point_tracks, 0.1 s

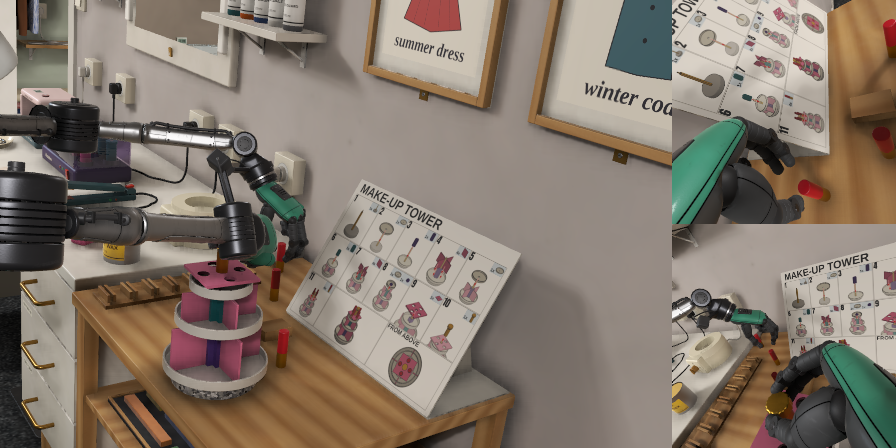R -172 28 1264, -60 24 76, 76 -13 64, 19, tips 16 30 124, 24 63 126, 6 63 125, -10 43 56, -22 42 51. L -115 56 1629, -11 94 32, -90 -23 37, 29, tips 15 -25 125, 24 -69 125, 6 -69 125, -10 -40 66, -22 -39 60. Base. Camera 1432, 11 -94 -32
0: (266.1, 222.4, 1.173)
1: (213.5, 242.9, 1.252)
2: (234.6, 239.3, 1.277)
3: (0.016, 0.030, 0.124)
4: (0.024, 0.063, 0.126)
5: (0.006, 0.063, 0.125)
6: (-0.010, 0.043, 0.056)
7: (-0.022, 0.042, 0.051)
10: (283.2, 193.7, 1.591)
11: (266.8, 248.0, 1.638)
12: (288.4, 254.1, 1.620)
13: (0.015, -0.025, 0.125)
14: (0.024, -0.069, 0.125)
15: (0.006, -0.069, 0.125)
16: (-0.010, -0.040, 0.066)
17: (-0.022, -0.039, 0.060)
base: (0.000, 0.000, 0.000)

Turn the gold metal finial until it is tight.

0: (268.2, 222.7, 1.176)
1: (214.0, 244.0, 1.251)
2: (235.3, 240.2, 1.278)
3: (0.016, 0.029, 0.124)
4: (0.024, 0.064, 0.126)
5: (0.007, 0.064, 0.125)
6: (-0.010, 0.041, 0.056)
7: (-0.021, 0.042, 0.051)
10: (283.5, 193.9, 1.591)
11: (267.0, 248.1, 1.638)
12: (288.7, 254.3, 1.620)
13: (0.015, -0.024, 0.125)
17: (-0.021, -0.039, 0.060)
